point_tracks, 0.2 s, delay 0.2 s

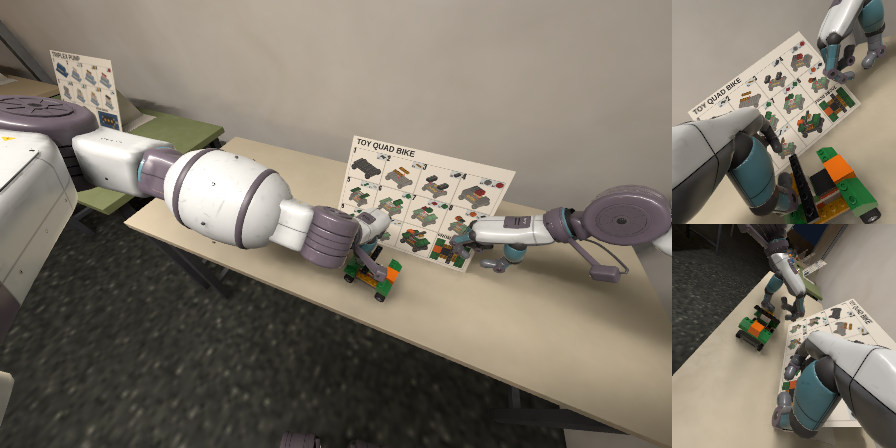R 333 88 544, 0 63 78, -83 -43 35, 11, tips 24 36 133, 26 80 135, 8 55 93. L 95 56 593, 11 51 85, -56 74 -37, 22, tips 24 -29 133, 25 -88 135, 9 -54 93. Base. Head 6 51. Camera 605, 0 -63 -77
0: (500.5, 229.4, 0.451)
1: (478.9, 262.4, 0.539)
2: (465.4, 256.2, 0.550)
3: (0.024, 0.036, 0.133)
4: (0.026, 0.080, 0.135)
5: (0.008, 0.055, 0.093)
10: (372.5, 220.9, 0.490)
11: (366.9, 250.5, 0.585)
12: (374.9, 238.2, 0.601)
13: (0.024, -0.029, 0.133)
14: (0.025, -0.088, 0.135)
15: (0.009, -0.054, 0.093)
base: (0.000, 0.000, 0.000)
head: (0.109, 0.885)

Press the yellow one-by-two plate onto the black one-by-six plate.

0: (500.4, 229.4, 0.451)
1: (478.9, 262.4, 0.539)
2: (465.4, 256.2, 0.550)
3: (0.024, 0.035, 0.134)
10: (371.7, 224.9, 0.501)
11: (366.3, 253.4, 0.596)
12: (374.3, 241.1, 0.612)
13: (0.024, -0.027, 0.134)
14: (0.025, -0.087, 0.135)
15: (0.009, -0.054, 0.092)
